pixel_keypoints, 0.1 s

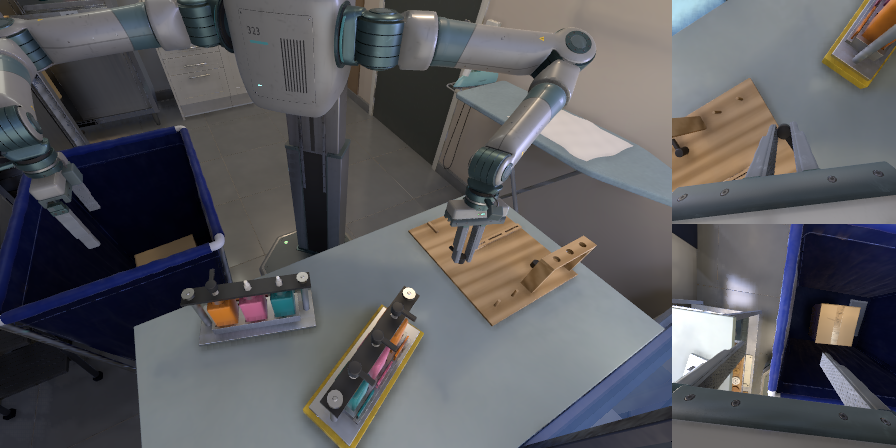R -603 -2 747, -1 67 74, -46 -66 59, 128. L 333 86 800, 1 81 58, -100 6 -6, 22. Base. Camera 789, 1 -67 -74

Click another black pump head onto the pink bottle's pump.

R225442500 L629493411610553420624552418 B500500500
